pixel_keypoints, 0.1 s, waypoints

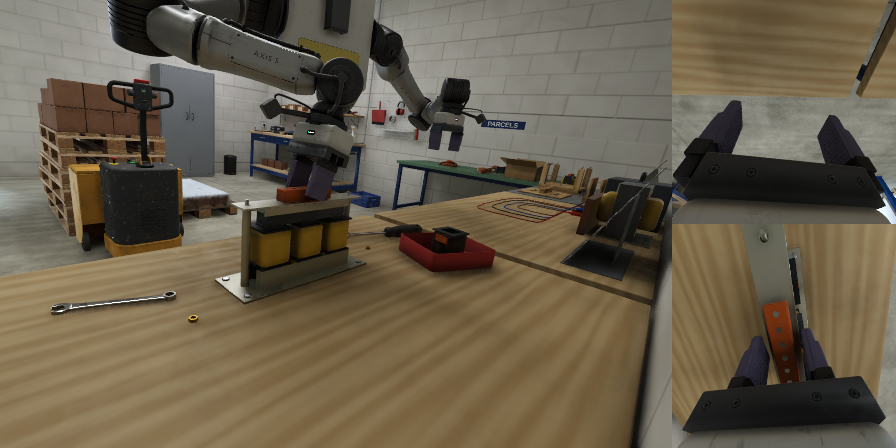R -49 -59 559, -31 95 4, -70 -26 66, 42. L 358 -255 1109, -10 96 27, -81 8 -58, 94. Base. Camera 252, 10 -96 -27

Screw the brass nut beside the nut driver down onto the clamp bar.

R493333495483442495458432495 L614327500 B500500500
